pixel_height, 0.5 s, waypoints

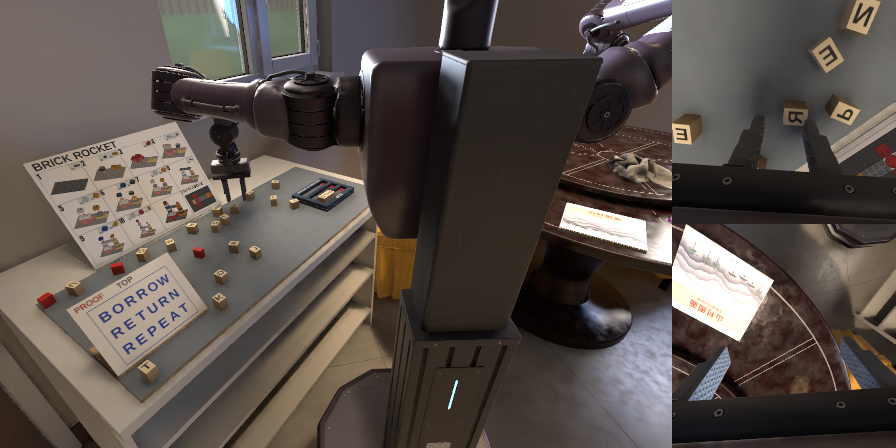R 642 302 922, 0 100 0, -100 0 -3, 110. L -323 516 983, 0 100 0, -99 0 -16, 38. Base. Camera 582, -1 53 85, 100 1 0

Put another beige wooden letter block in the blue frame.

R574133279 L231198058500498501500 B500500500
